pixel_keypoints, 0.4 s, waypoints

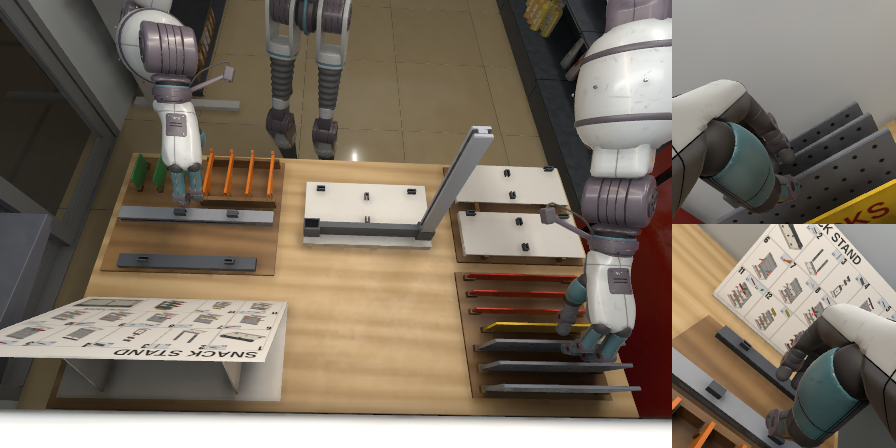R -291 -83 749, -15 56 82, 11 83 -55, 35, tips 21 30 153, 29 86 155, 5 86 155. L 417 201 645, -5 72 69, 0 -69 72, 15, tips 22 -40 153, 30 -76 155, 6 -76 154. Base. Camera 1639, 4 -46 -89

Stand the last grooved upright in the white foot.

R326425576348458570343486582t500500500 L769608500727655497735678503t500500500i500500500m500500500 B500500500
